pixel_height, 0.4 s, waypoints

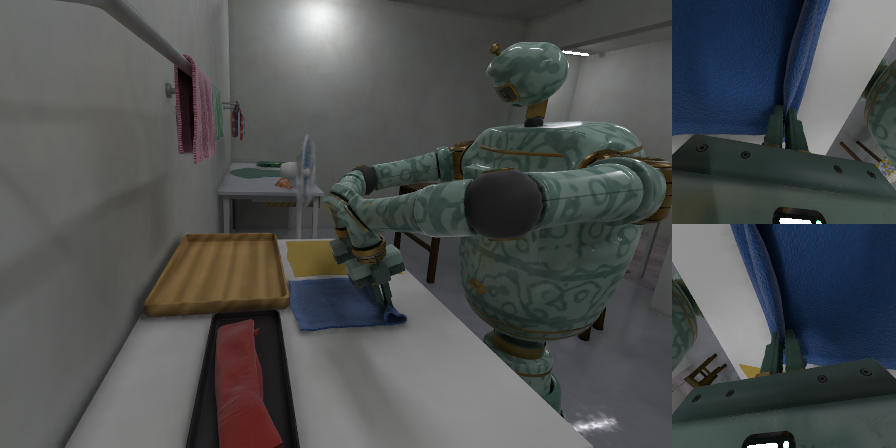R 93 362 823, 34 94 6, -92 34 -21, 6. L 126 361 694, 33 94 9, 91 -34 22, 6. Base. Camera 386, 1 26 97, 100 -6 0

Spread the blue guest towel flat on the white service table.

R364278024500500501519 L384304025500500500519 B500500500
